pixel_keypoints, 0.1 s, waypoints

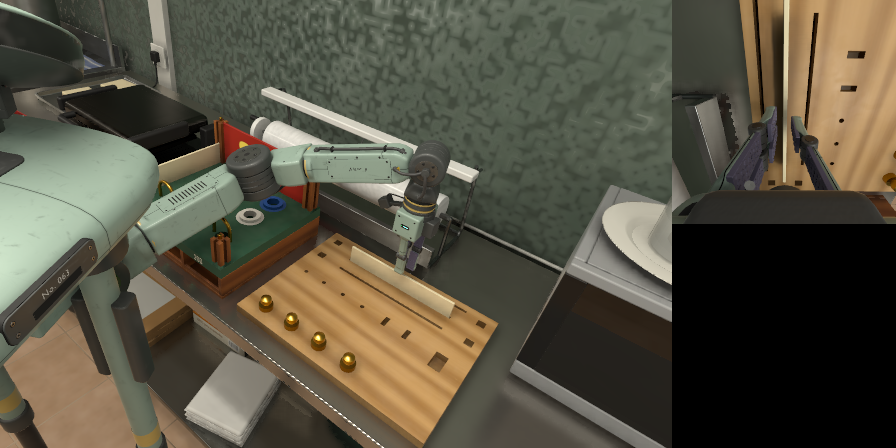R 147 85 947, -10 80 59, -60 42 -68, 18. Base. Camera 704, 11 -80 -59

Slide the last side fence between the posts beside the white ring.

R575507518 B500500500
